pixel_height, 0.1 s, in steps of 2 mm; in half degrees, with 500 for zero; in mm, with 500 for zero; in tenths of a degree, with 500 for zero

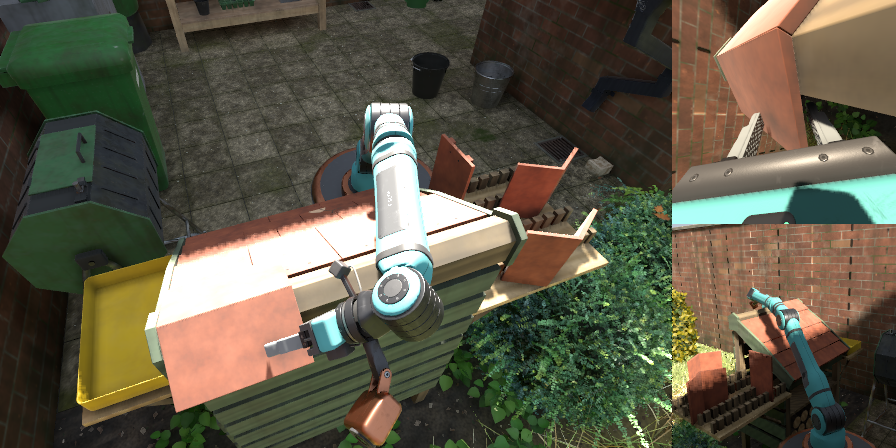R -86 611 273, -84 54 -1, 43 67 60, 59. Base. Camera 1630, 0 75 66, 100 0 0

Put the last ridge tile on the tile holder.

R284342510500500500492 B500500500
